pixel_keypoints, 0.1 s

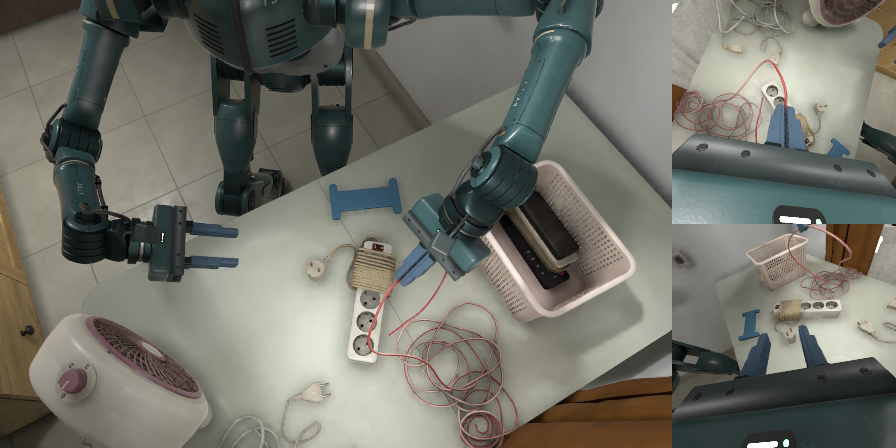R -173 39 762, 91 9 41, 8 92 -38, 40. L 104 75 691, -47 63 63, -59 -75 31, 2. Camera 911, -1 -40 -92

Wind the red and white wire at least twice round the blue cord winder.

R329538535404519529404570530 L602463486544526489550542490
